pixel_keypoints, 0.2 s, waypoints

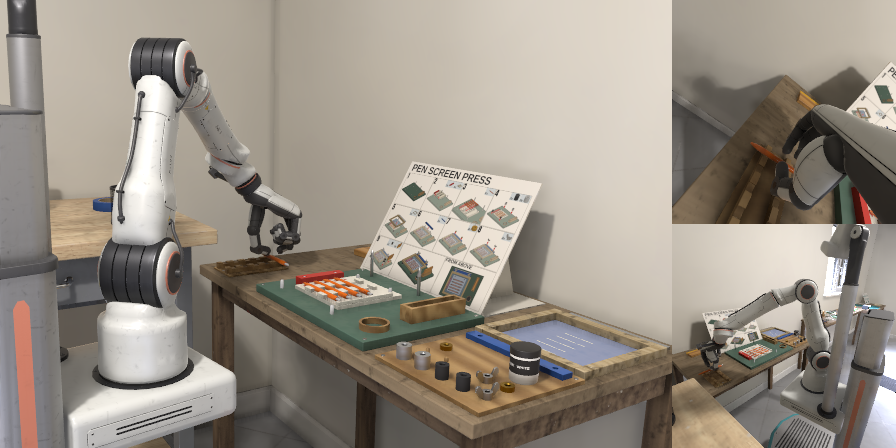R -154 78 1791, -2 98 19, 84 -9 54, 6, tips 24 47 155, 25 87 157, 9 62 105, -14 57 94, -30 55 85. Base. Camera 455, 3 -98 -20

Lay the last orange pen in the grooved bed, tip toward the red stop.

R438481501432553500443551502t500501500i500499500m500500500r500501500l500500500
